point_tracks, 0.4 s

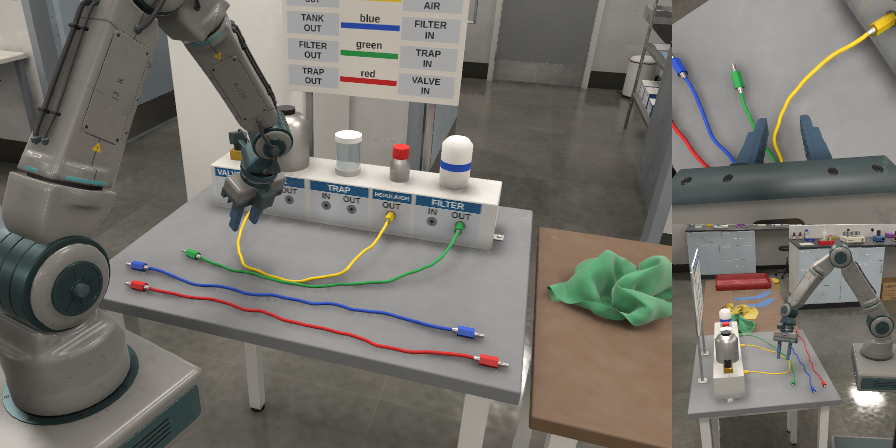R -182 -7 1137, -30 66 68, 72 -31 62, 36. Base. Camera 1450, 1 -89 -46
0: (256.0, 175.9, 1.055)
1: (231.4, 223.8, 1.120)
2: (254.7, 215.1, 1.155)
base: (0.000, 0.000, 0.000)

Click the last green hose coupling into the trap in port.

0: (213.7, 186.5, 1.069)
1: (189.7, 235.5, 1.125)
2: (211.2, 225.1, 1.166)
